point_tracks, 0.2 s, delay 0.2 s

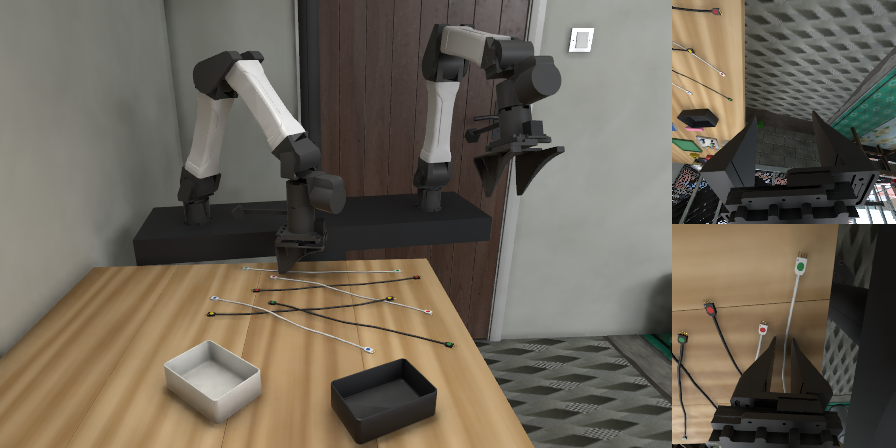R -116 93 1010, 0 94 35, 12 -34 93, 21. L 323 -65 893, 8 100 -2, 92 -7 39, 75. Camera 1249, 0 -94 -34
0: (279.3, 213.9, 0.968)
1: (279.7, 270.1, 0.990)
2: (283.9, 262.0, 1.029)
10: (497.4, 127.5, 0.895)
11: (521.7, 188.4, 0.912)
12: (483.4, 190.4, 0.875)

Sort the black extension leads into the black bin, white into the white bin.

0: (279.8, 214.8, 0.970)
1: (281.3, 268.8, 1.002)
2: (283.3, 264.9, 1.021)
10: (497.5, 127.5, 0.895)
11: (521.6, 188.4, 0.912)
12: (483.4, 190.3, 0.875)
